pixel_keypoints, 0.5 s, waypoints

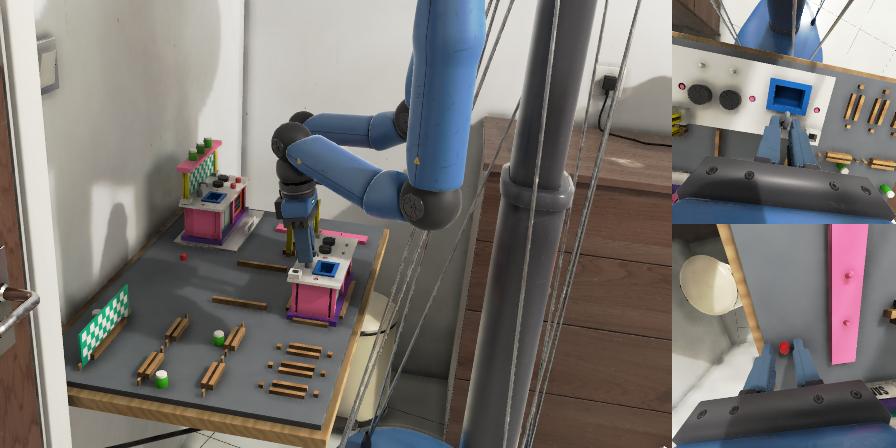R -94 -28 1913, -7 91 40, -18 38 -91, 28. L -57 57 1473, 10 92 37, -18 38 -91, 15. Base. Camera 1536, 7 -91 -40

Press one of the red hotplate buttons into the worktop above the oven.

R464417501463482494461486507 L462456500468548500472537500 B500500500
